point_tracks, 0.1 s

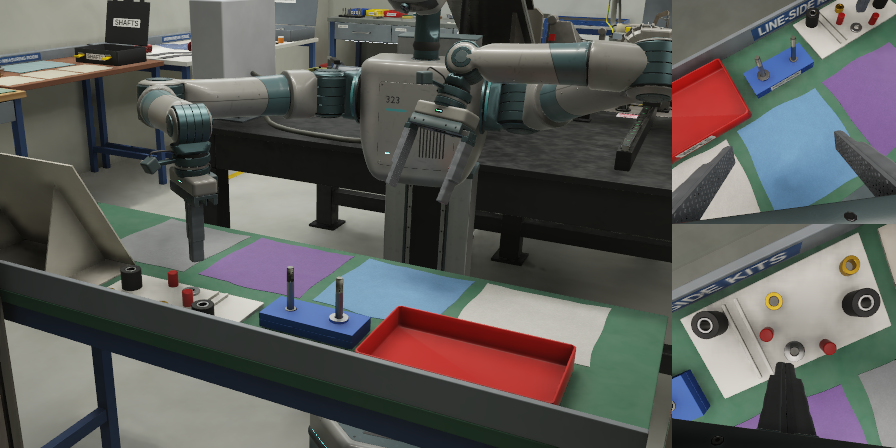R -272 59 1446, -1 94 34, -52 -30 80, 0. L 158 -70 1436, -36 93 3, -63 -27 72, 128. Base. Camera 645, 1 -94 -34
0: (192.5, 194.8, 1.405)
1: (197.6, 255.1, 1.438)
2: (193.8, 251.7, 1.454)
10: (439.2, 129.2, 1.432)
11: (390.1, 178.3, 1.490)
12: (444.7, 196.5, 1.383)
base: (0.000, 0.000, 0.000)

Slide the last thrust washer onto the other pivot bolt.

0: (189.8, 198.4, 1.412)
1: (198.1, 261.4, 1.431)
2: (188.1, 252.2, 1.474)
10: (439.5, 129.2, 1.432)
11: (390.3, 178.4, 1.490)
12: (444.9, 196.6, 1.383)
